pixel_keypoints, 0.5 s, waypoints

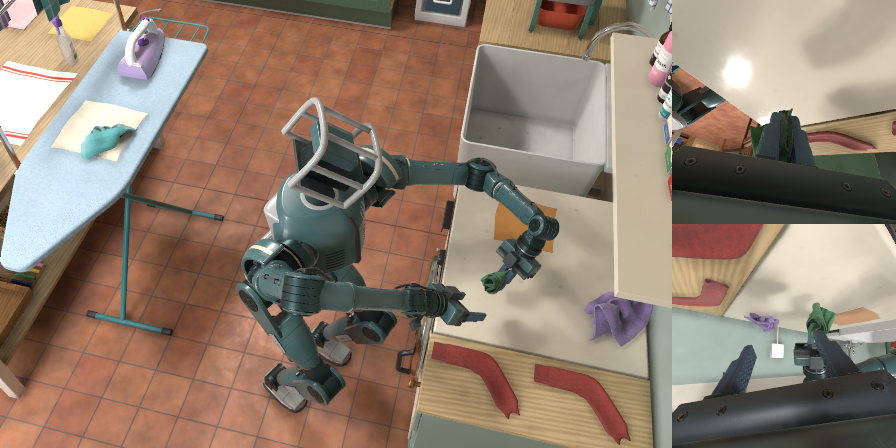R 340 208 1667, 77 13 62, -47 -54 70, 74. L 446 164 1809, -44 75 50, 54 66 -51, 10. Base. Camera 2458, 0 -61 -79

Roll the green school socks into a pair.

R598623489645642482618625489 L684546495664599495659592494 B500500500
